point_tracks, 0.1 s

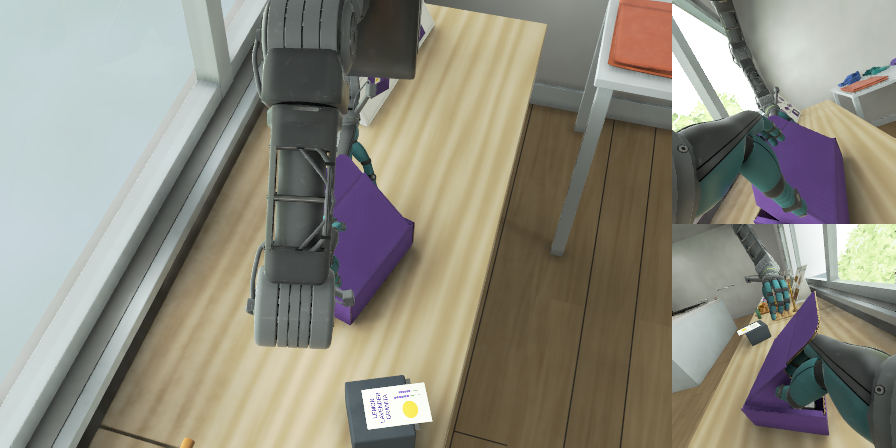R 71 -74 1747, 61 76 22, -62 63 -46, 0, tips 15 42 123, 19 54 124, 4 55 124, -13 56 121. L 4 57 1585, 27 21 94, -4 98 -21, 90, tips 15 6 125, 21 -99 125, 4 -99 125, -13 -100 122. Base. Camera 1455, -2 -62 -78
0: (334.0, 141.5, 1.720)
1: (372.6, 184.2, 1.751)
2: (366.8, 190.2, 1.742)
3: (0.015, 0.042, 0.123)
4: (0.019, 0.054, 0.124)
5: (0.004, 0.055, 0.124)
6: (-0.013, 0.056, 0.121)
10: (318.7, 241.3, 1.472)
11: (335.9, 282.8, 1.573)
12: (338.1, 224.7, 1.596)
13: (0.015, 0.006, 0.125)
14: (0.021, -0.099, 0.125)
15: (0.004, -0.099, 0.125)
16: (-0.013, -0.100, 0.122)
base: (0.000, 0.000, 0.000)

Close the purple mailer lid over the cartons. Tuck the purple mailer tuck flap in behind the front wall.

0: (334.4, 142.0, 1.722)
1: (372.9, 184.7, 1.753)
2: (367.0, 190.6, 1.744)
3: (0.017, 0.064, 0.113)
4: (0.020, 0.038, 0.117)
5: (0.004, 0.051, 0.123)
6: (-0.012, 0.055, 0.121)
10: (349.6, 235.5, 1.503)
11: (358.8, 267.6, 1.617)
12: (357.6, 210.2, 1.625)
